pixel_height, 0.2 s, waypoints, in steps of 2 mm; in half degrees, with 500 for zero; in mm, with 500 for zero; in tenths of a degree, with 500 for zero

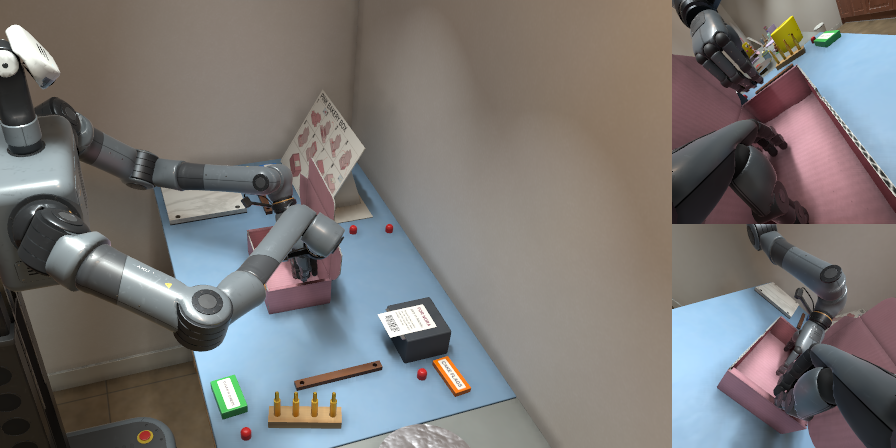R -34 1092 1237, 1 100 0, -30 1 95, 0, tips 17 44 123, 24 53 124, 6 52 124, -13 51 121. L -72 1181 1391, 2 100 0, -51 1 86, 81, tips 16 2 123, 28 -95 125, 6 -96 124, -17 -95 121. Base. Camera 2059, 2 60 80, 100 -4 0

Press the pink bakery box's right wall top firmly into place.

R303275481500500500501t502513495i499492497m500496499r500501500 L289263433501499502499t503500500i500500500m500503502r500500500 B500500500
